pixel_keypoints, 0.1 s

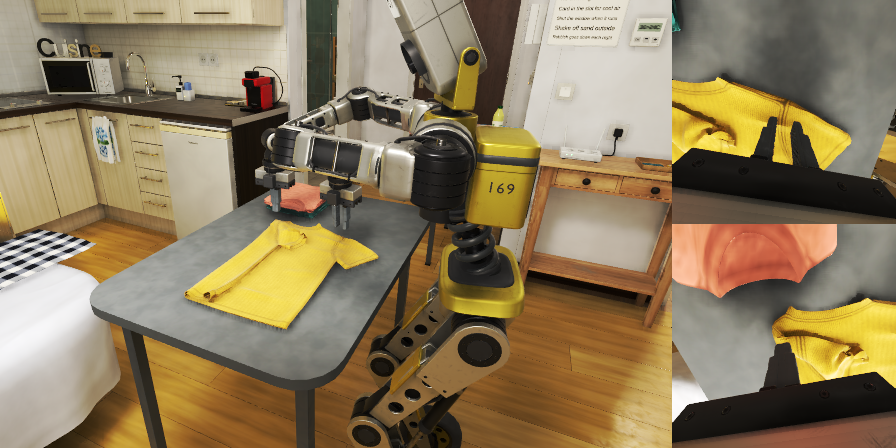R -185 -52 1274, -2 91 41, 93 17 -32, 0. L 15 -2 1179, 2 88 48, 83 25 -50, 21. Base. Camera 545, 2 -91 -41

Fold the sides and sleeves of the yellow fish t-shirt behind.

R436420479436476480442477480 L501441481508503481495498481 B500500500
